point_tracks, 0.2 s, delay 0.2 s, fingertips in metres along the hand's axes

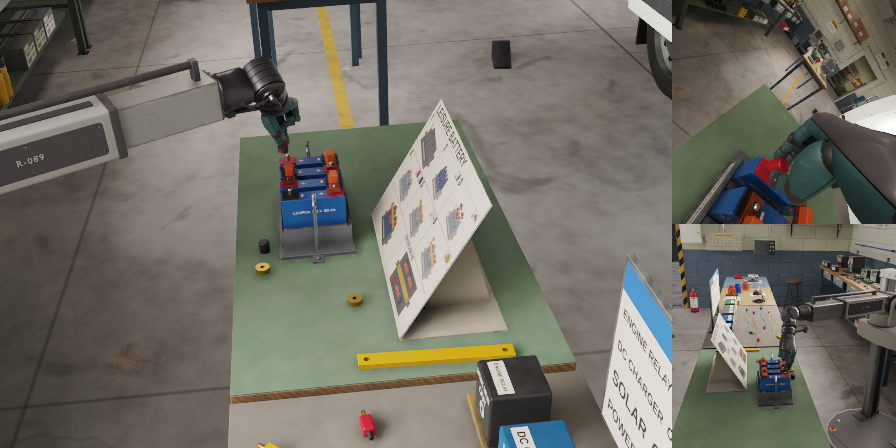R -116 -173 1753, 23 79 57, -9 -57 82, 13, tips 16 32 121, 23 60 122, 6 60 123, -8 29 65, -17 31 57. Base. Camera 949, -5 -84 -54
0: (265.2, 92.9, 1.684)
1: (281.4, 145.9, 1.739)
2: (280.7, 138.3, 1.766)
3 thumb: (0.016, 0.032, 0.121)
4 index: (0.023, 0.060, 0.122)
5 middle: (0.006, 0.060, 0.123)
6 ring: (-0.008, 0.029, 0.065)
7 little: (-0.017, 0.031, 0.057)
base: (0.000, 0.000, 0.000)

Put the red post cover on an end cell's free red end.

0: (265.0, 93.7, 1.686)
1: (281.7, 145.1, 1.746)
2: (281.3, 140.6, 1.762)
3 thumb: (0.016, 0.052, 0.114)
4 index: (0.022, 0.052, 0.120)
5 middle: (0.005, 0.046, 0.117)
6 ring: (-0.008, 0.029, 0.063)
7 little: (-0.016, 0.031, 0.057)
